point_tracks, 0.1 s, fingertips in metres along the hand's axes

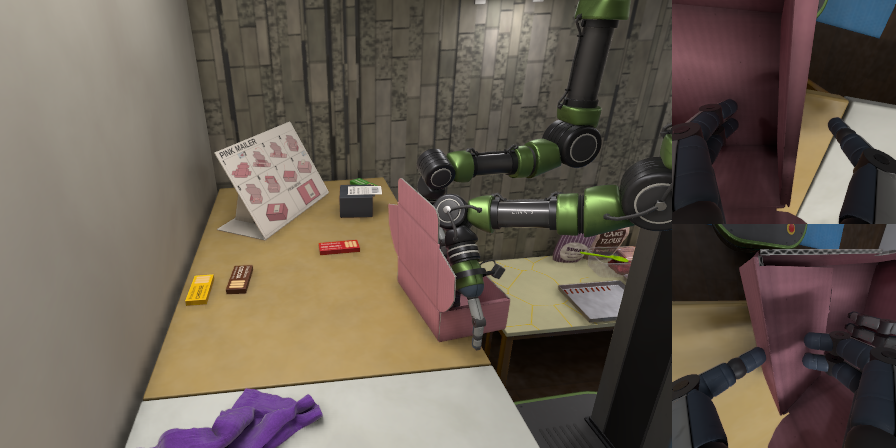R 237 94 1138, 8 100 1, 22 -1 -98, 35, tips 0 -26 128, 12 27 130, -12 25 130. L 267 213 953, 5 93 37, 19 35 -92, 100, tips 0 59 145, 12 -58 147, -12 -59 147. Base. Camera 643, -4 -90 -43
0: (425.8, 212.7, 1.136)
1: (425.1, 259.7, 1.165)
2: (434.3, 261.3, 1.111)
3 thumb: (0.000, -0.026, 0.128)
4 index: (0.012, 0.027, 0.130)
5 middle: (-0.012, 0.025, 0.130)
10: (465.3, 273.7, 0.909)
11: (476.0, 341.4, 0.898)
12: (450.1, 309.3, 1.008)
13 thumb: (0.000, 0.059, 0.145)
14 index: (0.012, -0.058, 0.147)
15 middle: (-0.012, -0.059, 0.147)
base: (0.000, 0.000, 0.000)

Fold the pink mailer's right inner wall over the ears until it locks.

0: (426.8, 216.3, 1.130)
1: (425.0, 261.9, 1.168)
2: (433.5, 265.5, 1.118)
3 thumb: (0.000, -0.024, 0.128)
4 index: (0.012, 0.024, 0.130)
5 middle: (-0.012, 0.024, 0.130)
10: (469.3, 280.4, 0.900)
11: (480.3, 348.5, 0.892)
12: (452.6, 314.9, 1.001)
13 thumb: (0.000, 0.060, 0.145)
15 middle: (-0.012, -0.058, 0.147)
